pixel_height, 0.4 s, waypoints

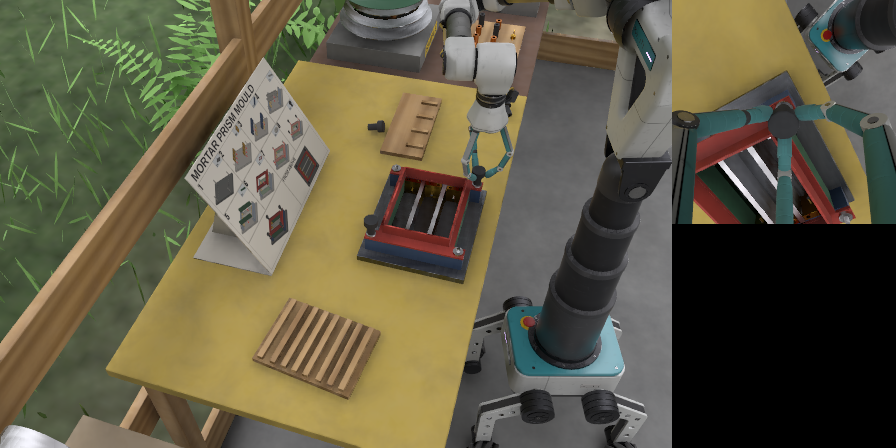R 277 1064 1100, 0 100 0, 22 0 -97, 25, tips 0 -19 198, 16 9 199, -16 10 199. Base. Camera 1166, -3 74 67, 100 4 0

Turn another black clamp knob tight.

R478171103500503500506t500496499i503501500m497502500 B500500500
